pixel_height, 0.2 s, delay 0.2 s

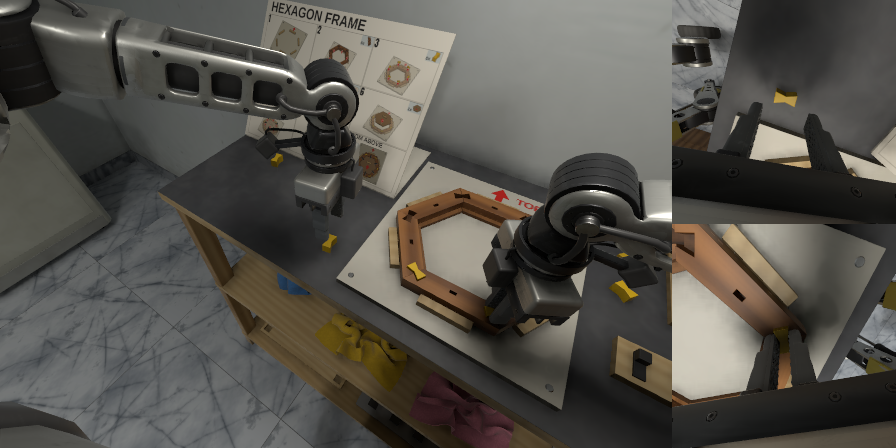R 222 397 199, 0 100 0, -8 0 -100, 13. L -10 374 341, 0 100 0, 42 0 91, 46. Base. Camera 444, 0 75 67, 100 0 0

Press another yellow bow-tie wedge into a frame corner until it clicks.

R497308046500500500488 L328227051500500500500 B500500500
